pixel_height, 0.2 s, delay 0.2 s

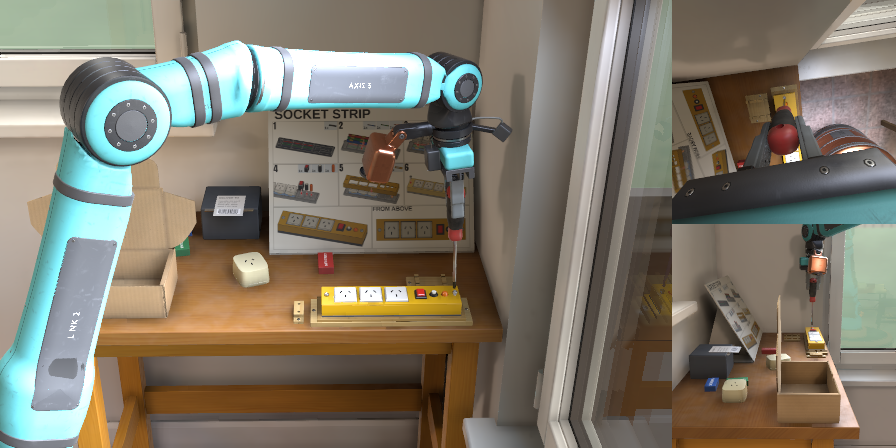R 205 696 1382, 10 99 0, 11 -1 -99, 31. Base. Camera 918, 0 47 88, 100 0 0

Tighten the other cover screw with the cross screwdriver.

R453210212500503499491 B500500500
